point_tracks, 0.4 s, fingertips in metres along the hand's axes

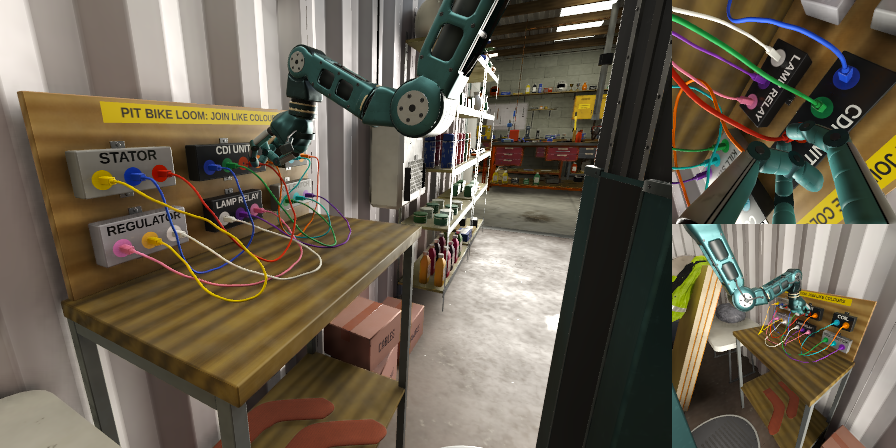R -176 -140 782, -70 53 48, -59 -81 3, 21, tips 0 30 106, 11 6 150, -12 7 151. Base. Camera 267, -2 -96 -27
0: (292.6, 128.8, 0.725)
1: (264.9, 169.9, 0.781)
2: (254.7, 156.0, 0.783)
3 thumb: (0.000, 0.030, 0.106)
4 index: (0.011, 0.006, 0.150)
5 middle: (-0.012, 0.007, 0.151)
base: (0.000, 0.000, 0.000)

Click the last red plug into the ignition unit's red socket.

0: (288.5, 128.6, 0.730)
1: (259.3, 167.1, 0.786)
2: (252.8, 158.2, 0.787)
4 index: (-0.005, -0.003, 0.140)
5 middle: (0.005, -0.004, 0.140)
